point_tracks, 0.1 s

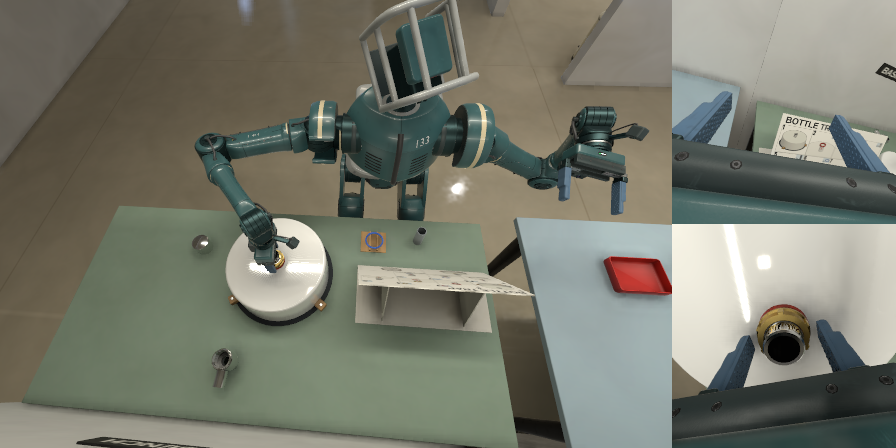R -190 102 923, 3 49 87, 3 87 -49, 70. L 558 -48 666, -25 94 -24, -97 -25 -1, 110. Base. Camera 1736, -3 -48 -87
0: (263.1, 238.8, 0.819)
1: (273.4, 243.1, 0.946)
2: (271.3, 270.7, 0.901)
10: (592.0, 152.6, 0.695)
11: (561.2, 193.4, 0.666)
12: (618.1, 208.5, 0.667)
base: (0.000, 0.000, 0.000)

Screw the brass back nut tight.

0: (263.2, 238.6, 0.819)
1: (266.4, 245.0, 0.943)
2: (278.7, 268.6, 0.903)
